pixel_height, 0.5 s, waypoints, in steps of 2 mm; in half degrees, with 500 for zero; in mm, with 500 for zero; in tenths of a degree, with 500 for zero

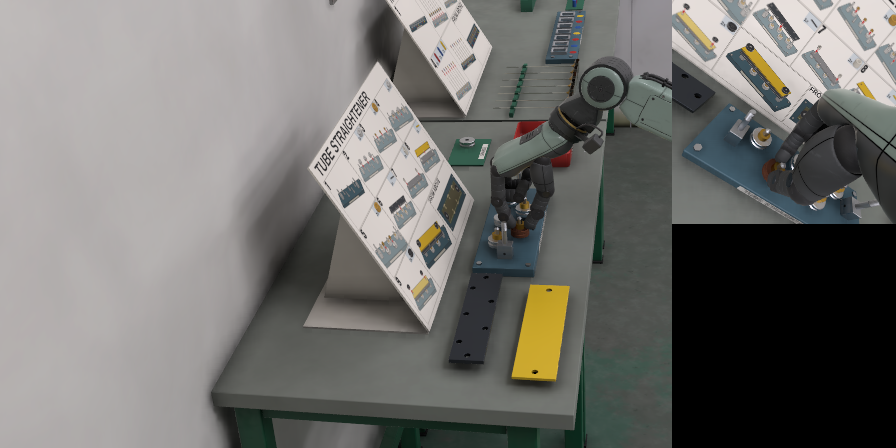R 202 851 1604, -5 100 1, -97 -5 25, 2, tips 20 40 149, 22 70 150, 8 52 87, -13 49 76. Base. Camera 1749, -5 46 89, 99 11 0

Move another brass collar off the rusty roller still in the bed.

R518209457500500500498t501508498i501494498m500500492r500501494 B500500500
